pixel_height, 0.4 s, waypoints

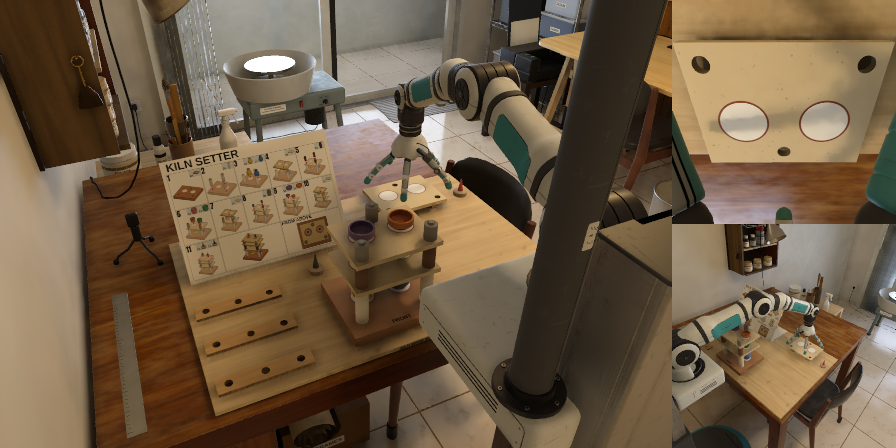R 179 769 1307, 1 100 -3, -86 3 52, 158, tips 0 -117 127, 112 -37 129, 70 95 129, -69 95 129, -112 -37 129. Base. Camera 860, -2 57 82, 100 4 0

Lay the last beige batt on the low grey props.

R408185077t500500500i500500500m500500500r500501499l500500500 B500500500
